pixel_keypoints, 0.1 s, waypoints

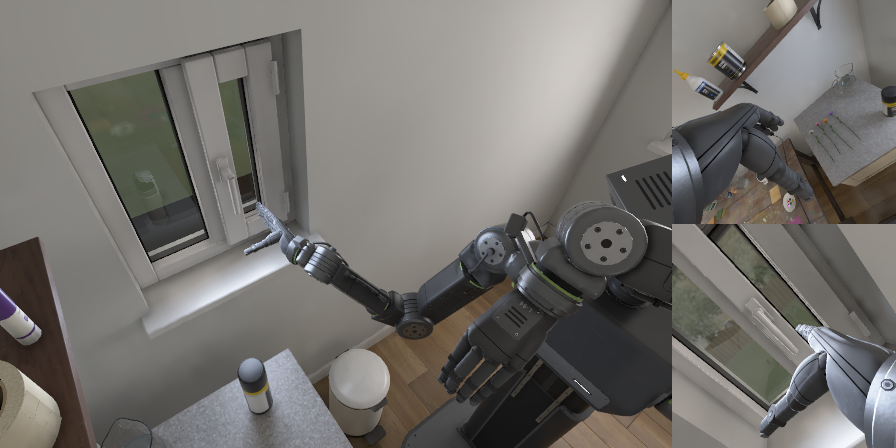R -207 18 975, -100 4 0, -3 -75 66, 81, tips 5 -16 100, 22 119 83, 3 127 88, -17 119 85, -30 103 72. L 173 166 506, -2 70 72, 82 -40 40, 81, tips 13 10 103, 18 -89 104, 3 -90 105, -11 -90 102, -24 -88 86. Camera 1120, 2 -70 -72

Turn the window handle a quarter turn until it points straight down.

R473519482420548484424499484t500500500i501503496m501504495r502503497l500500500 L666618501663668501607732501
